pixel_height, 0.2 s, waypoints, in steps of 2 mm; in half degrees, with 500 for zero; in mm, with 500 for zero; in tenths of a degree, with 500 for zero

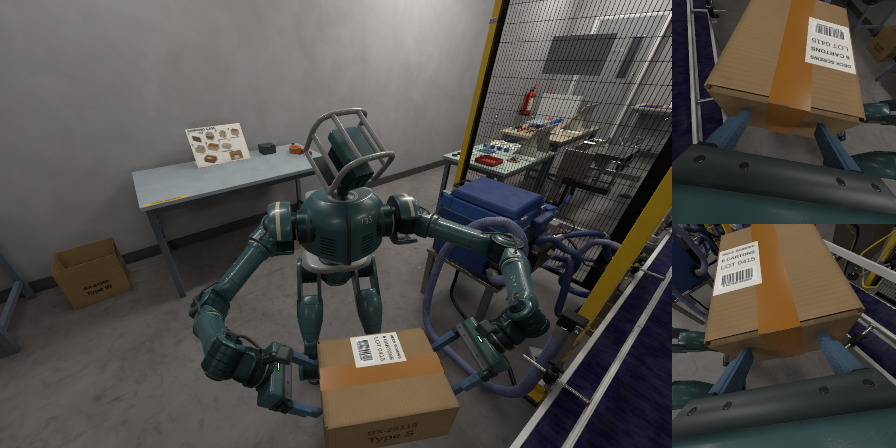R -51 609 336, 75 66 10, 14 0 -99, 90. L 243 610 378, -74 66 -11, -14 0 99, 90. Base. Camera 1503, 0 51 86, 100 0 0

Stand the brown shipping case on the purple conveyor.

R317383449499499497499 L439366448499499503499 B505502512
